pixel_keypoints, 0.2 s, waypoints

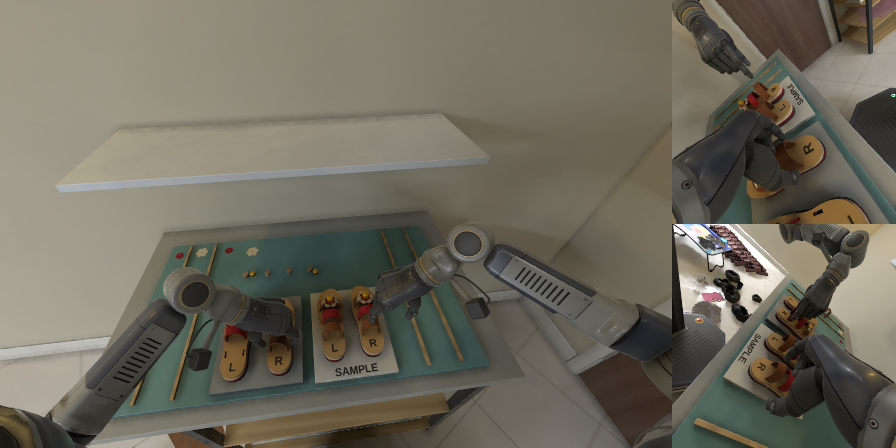R 119 200 565, 0 73 68, -99 8 -8, 43, tips 15 7 125, 15 87 125, 7 43 74, -10 40 66, -22 39 59. L -129 260 577, 0 73 69, -99 8 -9, 33, tips 15 -14 125, 15 -79 125, 6 -44 74, -10 -41 65, -22 -39 58. Base. Camera 670, 0 -73 -68

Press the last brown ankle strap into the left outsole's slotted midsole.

R563589500569634500539639500t500499500m500500500r500500500l500500500 L426622466424667470451662471t499501499i500499501m500500500r500500501l500500502 B500500500
